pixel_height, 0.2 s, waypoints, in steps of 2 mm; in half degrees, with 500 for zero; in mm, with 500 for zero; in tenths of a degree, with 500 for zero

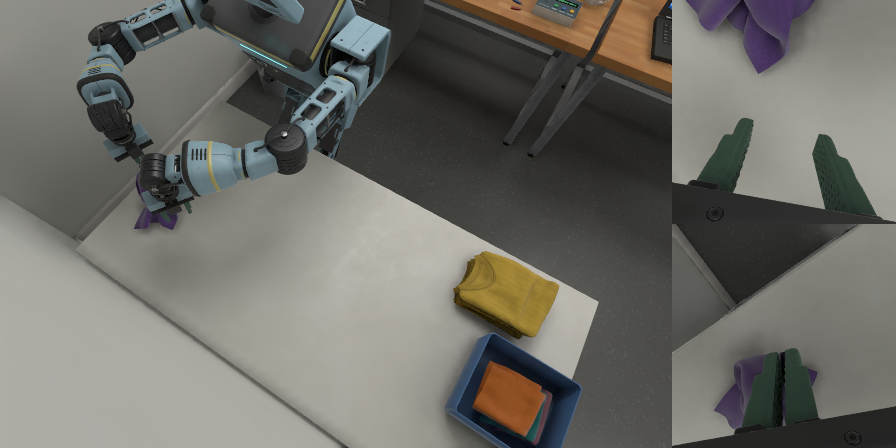R -577 986 651, -1 100 -1, 79 1 61, 5. L -439 976 474, -12 99 -2, 86 11 49, 51. Base. Camera 1898, 1 91 41, 100 -1 0

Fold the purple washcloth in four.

R147157456501506499498 L175213460499508500495 B500500500
